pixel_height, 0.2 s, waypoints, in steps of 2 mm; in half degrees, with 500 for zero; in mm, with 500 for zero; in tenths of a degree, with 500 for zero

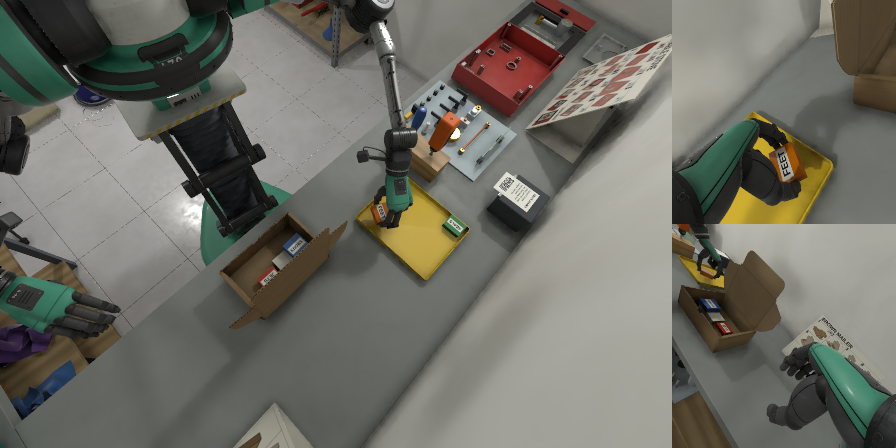R -428 651 80, 25 96 -8, 91 -27 -31, 53, tips 15 13 124, 21 81 125, 4 81 125, -12 81 122, -27 83 110. L 173 801 364, -18 98 -5, -30 -1 95, 50, tips 15 -13 124, 23 -78 125, 6 -78 125, -10 -42 56, -22 -42 51. Base. Camera 1673, 5 92 38, 100 -6 0

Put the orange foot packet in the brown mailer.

R098306512500500500501t500500500i500500500m500500500r500500500l500500500 L383206456501499500485t500487499i499507499m499508498r500500500l501502501 B500499500
